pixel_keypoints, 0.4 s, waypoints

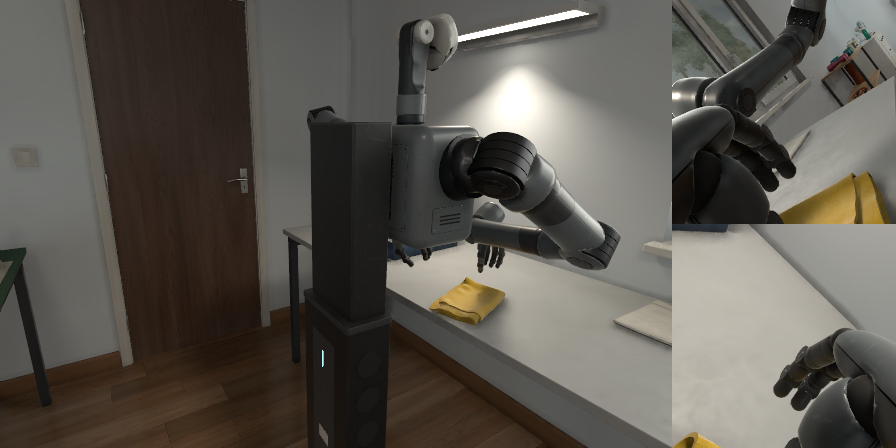R 495 137 1301, -5 95 31, 64 -21 74, 51, tips 17 13 123, 27 81 125, 6 81 125, -16 80 121. L 255 109 1218, 48 88 -8, -70 43 57, 40, tips 16 -18 124, 26 -75 125, 6 -75 125, -15 -75 121. Base. Camera 561, 0 -97 -26

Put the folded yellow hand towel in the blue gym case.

R652519495641575476650570484t500500500i500500500m500500500r500499500 L561500500571557502589544498t500499500i500500500m500500500r500501500 B500500500
